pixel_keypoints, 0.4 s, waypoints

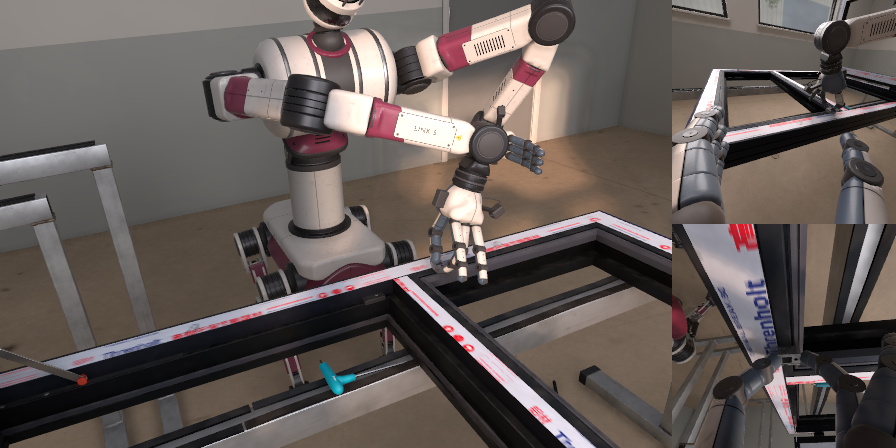R 200 67 959, -28 92 27, 35 36 -87, 20, tips 0 -11 146, 23 102 129, 0 26 147, -23 102 129. L 400 -145 1170, -6 53 -85, -100 3 9, 126, tips 0 76 145, 23 -74 147, 0 -74 147, -23 -74 147. Camera 1185, -8 -91 -41

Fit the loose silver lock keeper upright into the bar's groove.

R622460495599544489605551505t500506497i500494505m500489497r500494505 L657377500
